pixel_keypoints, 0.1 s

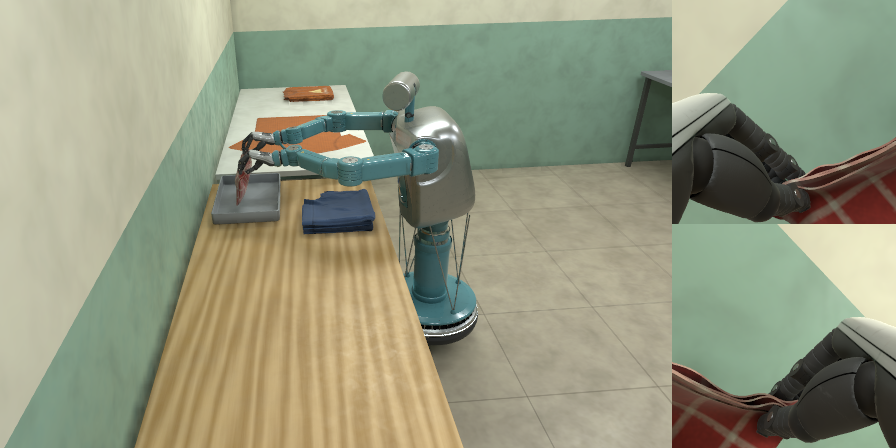R -390 -311 2395, -70 66 28, -71 -60 -37, 1, tips 14 36 126, 20 51 126, 5 52 126. L -372 -210 2206, -69 66 29, 72 59 37, 0, tips 14 -37 126, 21 -52 126, 4 -52 126. Base. Camera 1018, -2 -89 -46

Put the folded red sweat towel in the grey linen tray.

R424365500407395499405392501t503524492i499487495m500493496 L422391500404424499402421501t502479493i498514494m500506498 B500500500
